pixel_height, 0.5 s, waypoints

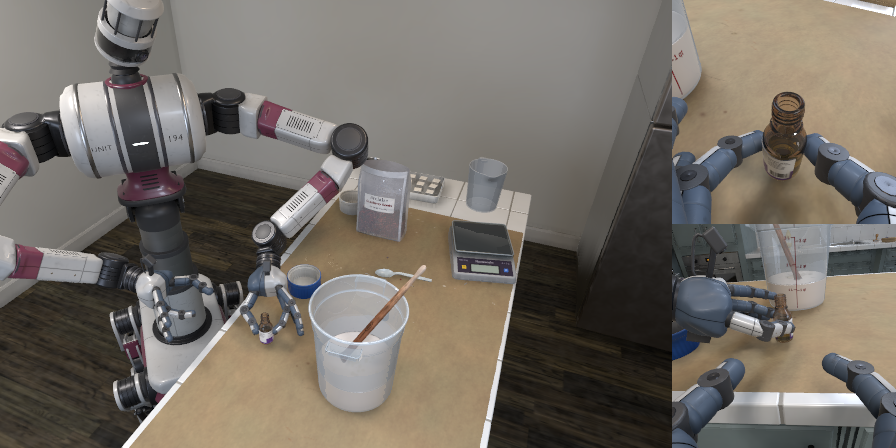R -314 787 851, 94 14 -30, -31 0 -95, 59, tips 0 -40 145, 23 103 129, 0 37 146, -23 103 129. L -154 826 808, 4 42 -90, -100 0 -4, 25, tips 0 22 144, 23 -78 145, 0 -20 146, -23 -78 145. Camera 874, 0 56 83, 100 -1 0

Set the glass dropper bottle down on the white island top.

R197300088500500500499t500500500i500500500m500500500r500500500 L265329040500500500485t500484494i500499500m500522492r500499500
